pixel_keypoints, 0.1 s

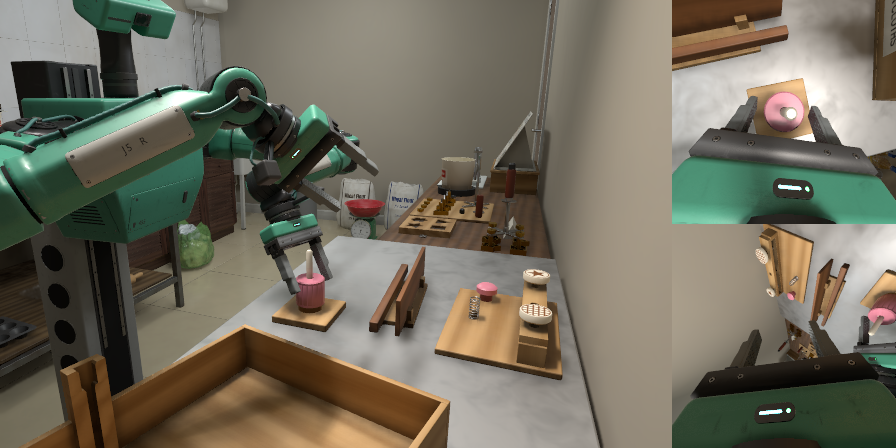R 22 -56 675, 73 48 49, -67 63 39, 70. L -48 107 871, 39 92 -11, -67 20 -71, 76. Base. Camera 1206, 0 -96 -26

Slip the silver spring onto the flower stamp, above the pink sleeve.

R450373500 L449463489454560488490541489 B500500500
